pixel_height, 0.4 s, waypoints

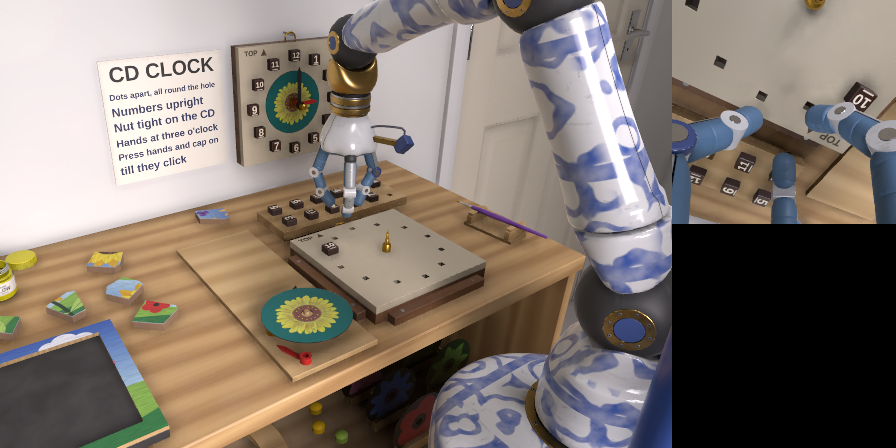R 26 401 853, -2 100 1, -82 -1 -57, 35, tips 0 -25 146, 22 13 147, -22 13 146. Base. Camera 489, 1 46 89, 100 -3 0

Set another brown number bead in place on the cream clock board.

R373173072499498499501t500499500i500501500m500500501 B500500500
